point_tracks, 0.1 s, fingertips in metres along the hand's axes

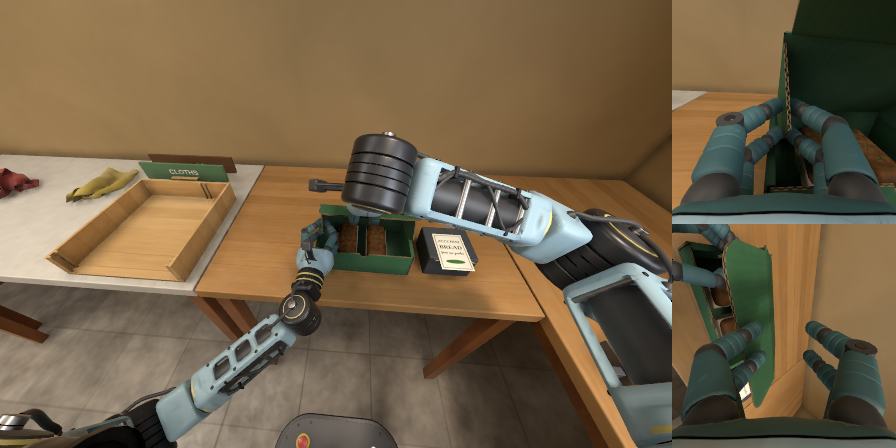R 57 -58 452, 6 -4 100, 6 -100 -5, 43, tips 19 -29 131, 19 30 131, -19 30 131, -19 -29 131. L -32 11 579, 16 -74 65, 98 8 -16, 0, tips 18 7 131, 19 -7 130, -19 -7 131, -19 7 131. Base. Head 4 45. Camera 529, 0 -71 -71
0: (368.4, 187.4, 0.332)
1: (362.1, 209.9, 0.453)
2: (364.0, 178.7, 0.450)
3 thumb: (0.019, -0.029, 0.131)
4 index: (0.019, 0.030, 0.131)
5 middle: (-0.019, 0.030, 0.131)
6 ring: (-0.019, -0.029, 0.131)
10: (311.9, 267.5, 0.501)
11: (326.4, 227.4, 0.578)
12: (318.9, 226.8, 0.581)
13 thumb: (0.018, 0.007, 0.131)
14 index: (0.019, -0.007, 0.130)
15 middle: (-0.019, -0.007, 0.131)
16 ring: (-0.019, 0.007, 0.131)
base: (0.000, 0.000, 0.000)
head: (0.078, 0.784)

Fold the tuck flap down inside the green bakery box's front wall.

0: (366.8, 205.8, 0.349)
1: (361.0, 223.5, 0.470)
2: (362.9, 192.6, 0.467)
3 thumb: (0.019, -0.031, 0.131)
5 middle: (-0.019, 0.031, 0.131)
6 ring: (-0.019, -0.031, 0.131)
10: (311.9, 267.2, 0.500)
11: (326.5, 227.0, 0.576)
12: (318.9, 226.4, 0.580)
13 thumb: (0.019, -0.006, 0.125)
14 index: (0.019, 0.007, 0.123)
15 middle: (-0.019, 0.010, 0.123)
16 ring: (-0.019, -0.014, 0.119)
